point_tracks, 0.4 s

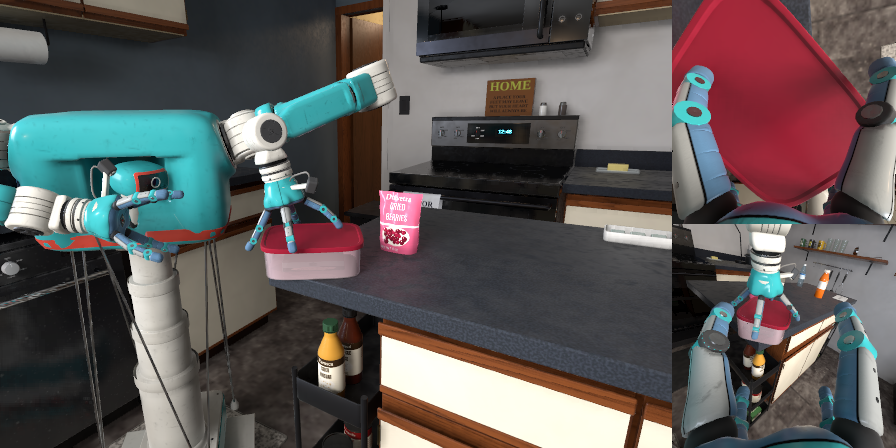R -296 0 699, 98 10 15, 3 75 -66, 126, tips 0 -73 123, 73 0 123, 0 73 123, -73 0 123. L -77 31 790, 26 93 25, 5 24 -97, 126, tips 0 95 108, 87 0 113, 0 -97 108, -95 0 109. Camera 299, -2 -96 -27
0: (93.7, 216.1, 0.682)
1: (176.8, 193.6, 0.747)
2: (155.6, 256.2, 0.651)
3: (0.000, -0.073, 0.123)
4: (0.073, 0.000, 0.123)
5: (0.000, 0.073, 0.123)
6: (-0.073, 0.000, 0.123)
10: (278.4, 180.7, 0.760)
11: (294.3, 250.1, 0.719)
12: (297.6, 229.2, 0.861)
13: (0.000, 0.095, 0.108)
14: (0.087, 0.000, 0.113)
15: (0.000, -0.097, 0.108)
16: (-0.095, 0.000, 0.109)

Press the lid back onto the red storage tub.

0: (93.7, 216.1, 0.682)
1: (176.7, 193.6, 0.748)
2: (155.7, 256.1, 0.651)
3: (0.000, -0.072, 0.123)
10: (279.1, 179.8, 0.768)
11: (294.9, 248.3, 0.727)
12: (298.0, 227.9, 0.869)
13: (0.000, 0.094, 0.108)
14: (0.090, 0.000, 0.113)
15: (0.000, -0.095, 0.109)
16: (-0.090, 0.000, 0.112)
